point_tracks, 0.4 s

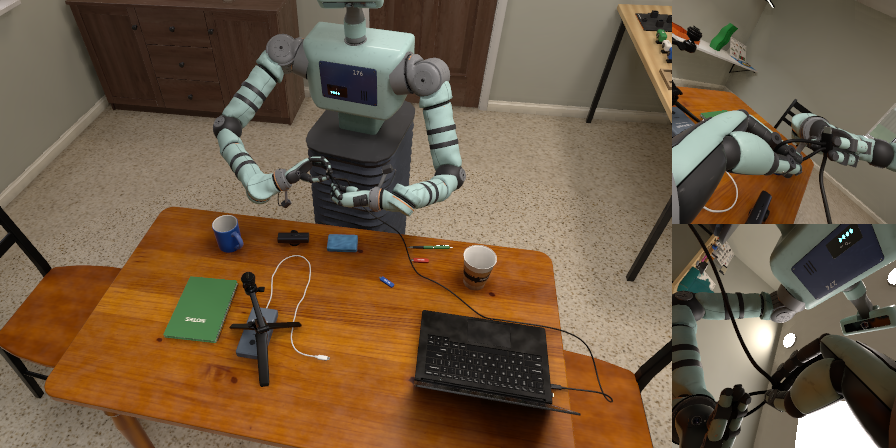R -24 -141 1387, 87 24 -42, 36 -90 25, 8, tips 13 28 104, 17 48 105, 3 49 105. L -5 -100 1389, -60 -40 70, 79 -44 42, 0, tips 14 -35 106, 21 -39 105, 4 -36 104. Base. Camera 1151, -4 -72 -69
0: (290.3, 164.4, 1.437)
1: (324.5, 176.8, 1.383)
2: (328.2, 168.1, 1.390)
3: (0.013, 0.028, 0.104)
4: (0.017, 0.048, 0.105)
5: (0.003, 0.049, 0.105)
10: (360.2, 203.1, 1.306)
11: (335.9, 185.6, 1.393)
12: (330.2, 188.6, 1.385)
13: (0.014, -0.035, 0.106)
14: (0.021, -0.039, 0.105)
15: (0.004, -0.036, 0.104)
base: (0.000, 0.000, 0.000)

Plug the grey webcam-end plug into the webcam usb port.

0: (290.3, 164.3, 1.437)
1: (325.0, 175.6, 1.384)
2: (327.7, 169.3, 1.389)
3: (0.014, 0.040, 0.100)
4: (0.017, 0.040, 0.102)
5: (0.003, 0.045, 0.103)
10: (360.4, 203.1, 1.306)
11: (339.1, 184.0, 1.398)
12: (327.2, 190.3, 1.381)
13: (0.013, -0.020, 0.105)
14: (0.018, -0.061, 0.106)
15: (0.004, -0.057, 0.105)
